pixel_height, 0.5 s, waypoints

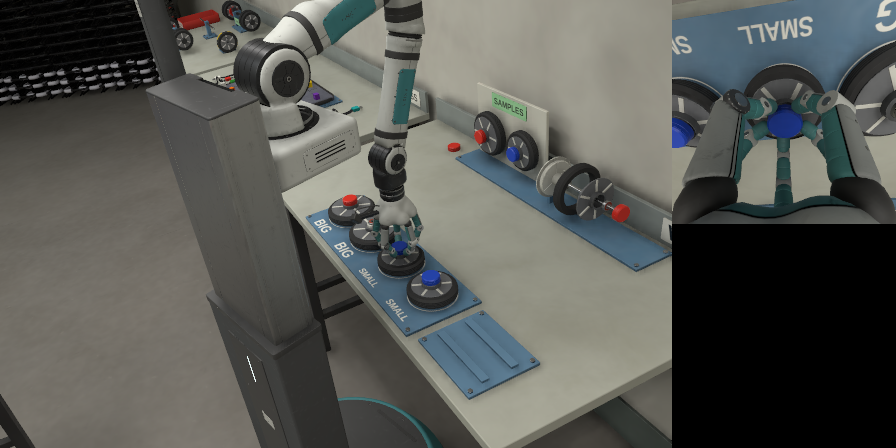R 13 893 1285, 0 100 0, 60 0 80, 39, tips 0 -27 145, 27 -8 145, 17 22 146, -17 21 146, -25 -8 145. Base. Camera 957, -9 53 85, 99 17 0

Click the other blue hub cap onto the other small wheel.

R398242073500500500524t500487501i512496500m507510501r493511501l487496501
